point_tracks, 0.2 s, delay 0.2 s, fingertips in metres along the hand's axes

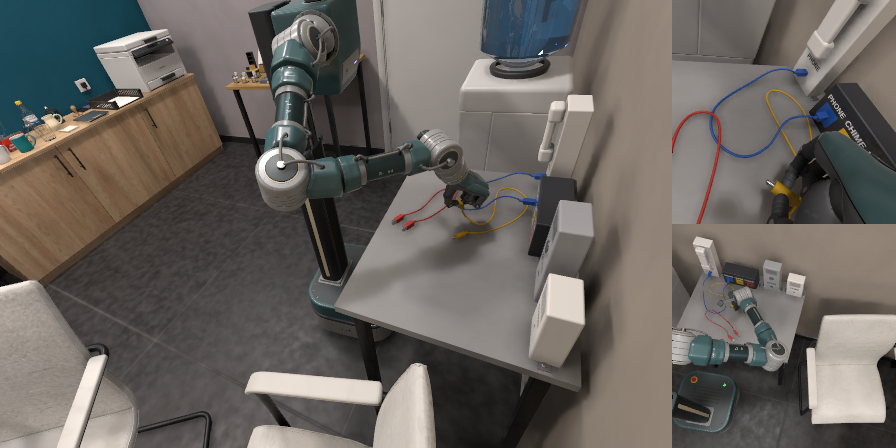R 315 -43 842, 3 70 72, 97 -20 15, 1, tips 20 35 106, 19 56 108, 6 45 63, -10 43 55, -22 42 50. Base. Camera 624, -17 -75 -64
0: (471.1, 167.3, 0.756)
1: (455.1, 206.7, 0.840)
2: (462.5, 205.2, 0.843)
3 thumb: (0.020, 0.035, 0.106)
4 index: (0.019, 0.056, 0.108)
5 middle: (0.006, 0.045, 0.063)
6 ring: (-0.010, 0.043, 0.055)
7 little: (-0.022, 0.042, 0.050)
base: (0.000, 0.000, 0.000)

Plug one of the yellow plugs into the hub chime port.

0: (480.5, 167.3, 0.752)
1: (463.6, 203.3, 0.845)
2: (472.0, 204.4, 0.841)
3 thumb: (0.021, 0.046, 0.101)
4 index: (0.021, 0.043, 0.100)
5 middle: (0.007, 0.045, 0.063)
7 little: (-0.021, 0.042, 0.051)
base: (0.000, 0.000, 0.001)
